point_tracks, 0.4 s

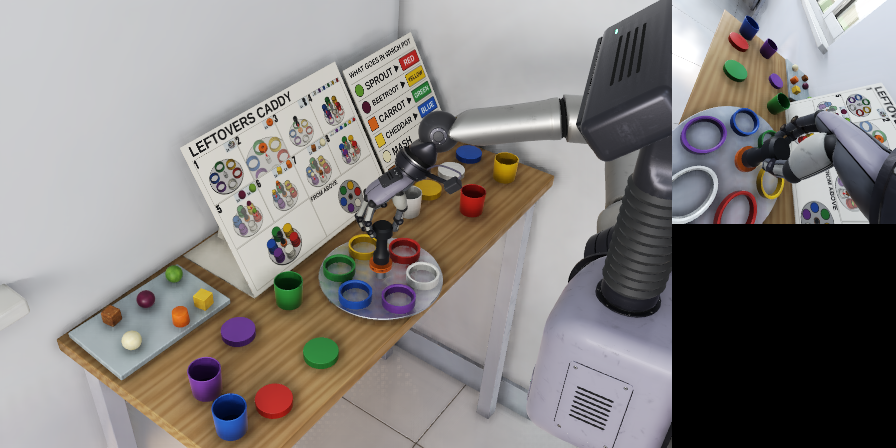R 84 7 1346, 1 79 62, -97 16 -19, 30, tips 13 18 104, 20 61 105, 5 61 105, -9 36 47. Base. Camera 950, 0 -79 -61
0: (384.1, 170.9, 1.272)
1: (395.6, 224.7, 1.351)
2: (368.7, 229.2, 1.341)
3: (0.013, 0.018, 0.104)
4: (0.020, 0.061, 0.105)
5: (0.005, 0.061, 0.105)
6: (-0.009, 0.036, 0.047)
base: (0.000, 0.000, 0.000)

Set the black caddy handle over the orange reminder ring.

0: (383.7, 172.2, 1.272)
1: (390.7, 231.3, 1.338)
2: (372.7, 225.8, 1.351)
3: (0.018, 0.052, 0.091)
4: (0.018, 0.044, 0.100)
5: (0.004, 0.044, 0.098)
